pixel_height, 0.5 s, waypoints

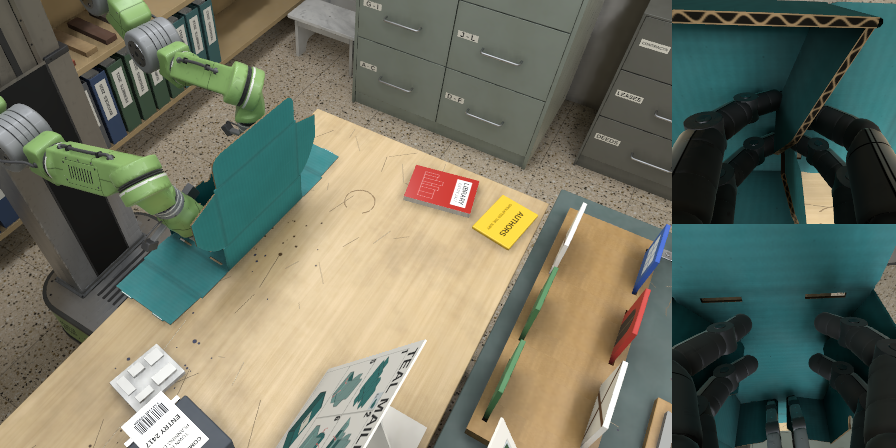R -258 896 714, 19 93 32, -82 -3 57, 46, tips 19 -31 147, 18 31 147, -18 28 147, -18 -30 147. L -142 914 869, 10 99 -6, 57 -1 82, 0, tips 18 5 146, 18 -8 146, -18 -5 145, -18 10 147. Base. Camera 934, 1 77 64, 100 -1 0

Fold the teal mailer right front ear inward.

R173258046496518496499t500500500i500500500m500502500r500499500 L265185008499500500500t501486494i500521491m500515492r500479490 B500500500
